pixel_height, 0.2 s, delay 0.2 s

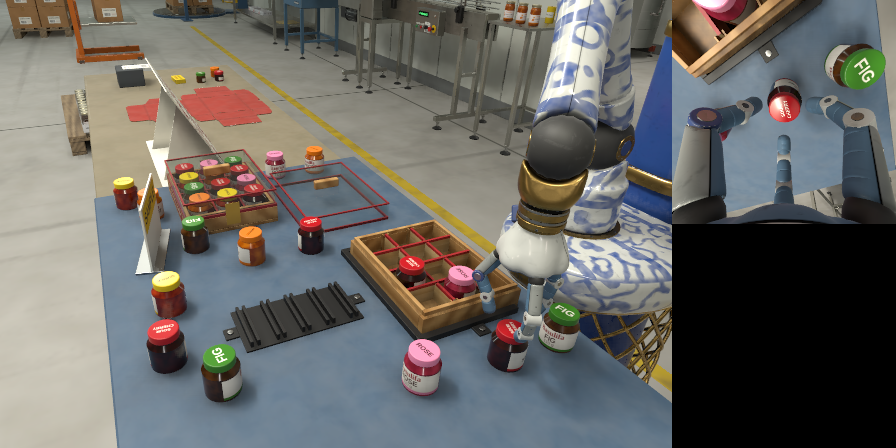R 262 455 548, -1 100 1, 81 1 -58, 56, tips 0 -36 147, 31 18 146, -31 18 146. Base. Camera 545, 1 49 87, 100 -2 0

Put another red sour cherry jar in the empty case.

R512327065500500500494t500503501i498498500m502499500 B500500500
